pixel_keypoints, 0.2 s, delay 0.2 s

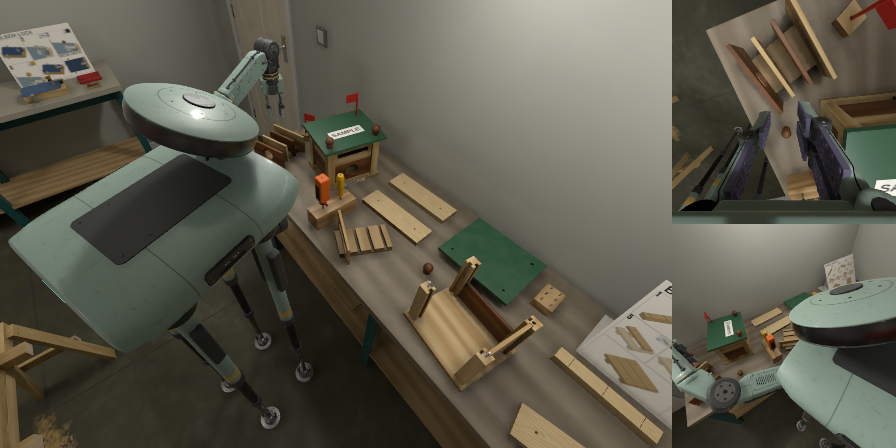R -252 -467 1308, -1 65 76, 95 -24 21, 32. Base. Camera 957, 0 -65 -76

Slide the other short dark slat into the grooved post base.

R437298523435340520447336523
